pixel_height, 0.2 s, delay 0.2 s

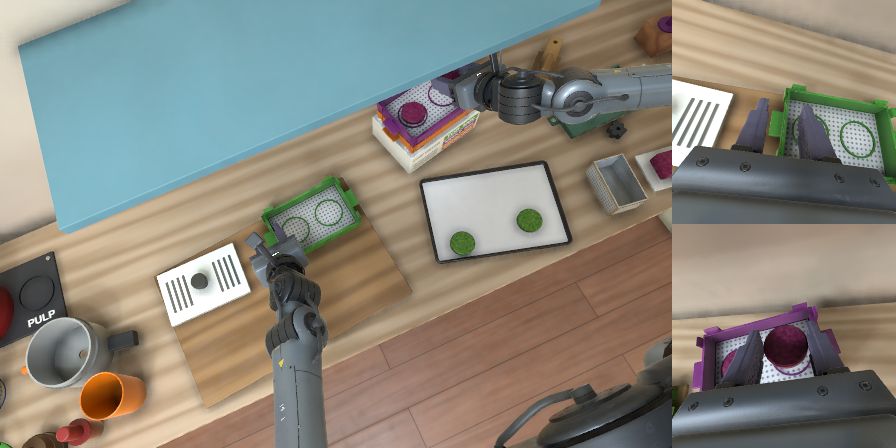R 165 779 595, -42 58 70, 86 1 51, 51. L -210 868 291, -38 59 71, 88 0 47, 36. Base. Camera 959, -8 94 34, 100 8 0

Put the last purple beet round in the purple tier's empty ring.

R448075177500500500496 L268235091 B500500500
